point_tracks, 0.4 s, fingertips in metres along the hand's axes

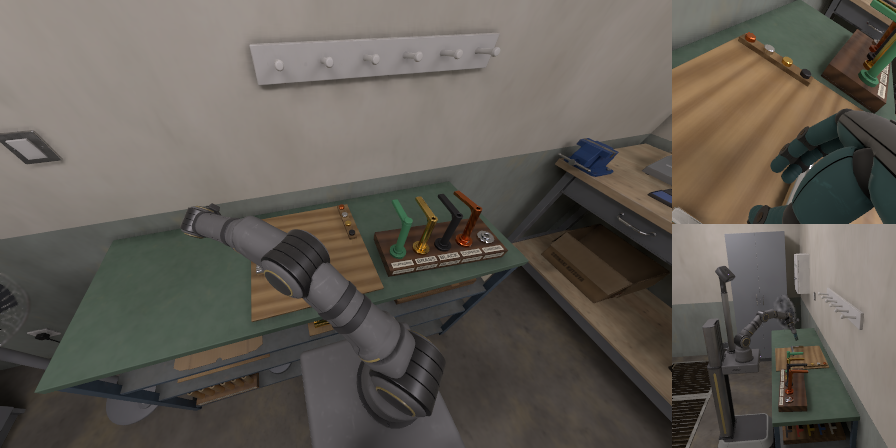R -248 56 720, -14 45 88, 97 -13 22, 30, tips 13 18 104, 17 60 105, 4 61 105. Base. Camera 688, 0 -68 -73
0: (250.9, 223.5, 0.615)
1: (249.9, 241.5, 0.715)
2: (266.0, 239.2, 0.726)
3 thumb: (0.013, 0.018, 0.104)
4 index: (0.017, 0.060, 0.105)
5 middle: (0.004, 0.061, 0.105)
base: (0.000, 0.000, 0.000)

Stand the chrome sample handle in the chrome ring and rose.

0: (244.4, 244.8, 0.640)
1: (246.9, 259.3, 0.743)
2: (262.3, 256.1, 0.751)
